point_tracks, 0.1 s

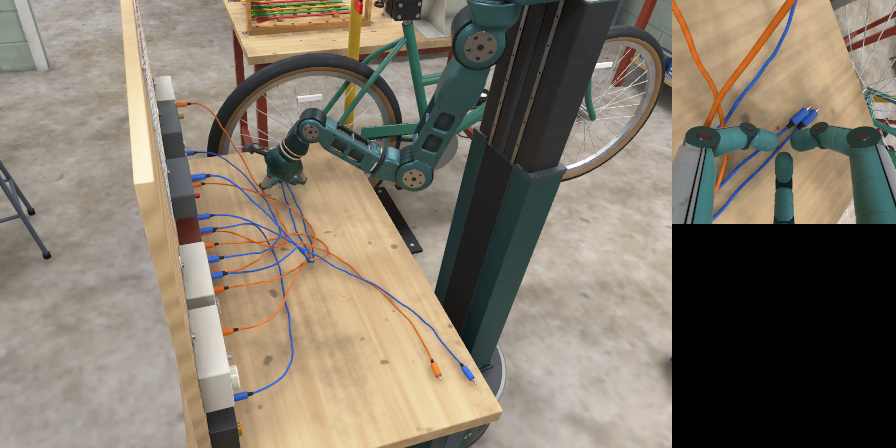R -150 -122 1483, -19 28 94, 73 -61 32, 16, tips 0 -16 136, 14 8 136, -14 8 137. Base. Camera 938, 5 -75 -66
0: (283.4, 160.0, 1.370)
1: (273.8, 181.2, 1.477)
2: (284.0, 173.5, 1.489)
3: (0.000, -0.016, 0.136)
4: (0.014, 0.008, 0.136)
5: (-0.014, 0.008, 0.137)
base: (0.000, 0.000, 0.000)

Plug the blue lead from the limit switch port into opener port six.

0: (283.5, 159.6, 1.375)
1: (274.0, 180.7, 1.483)
2: (283.9, 173.2, 1.494)
5: (-0.013, 0.008, 0.136)
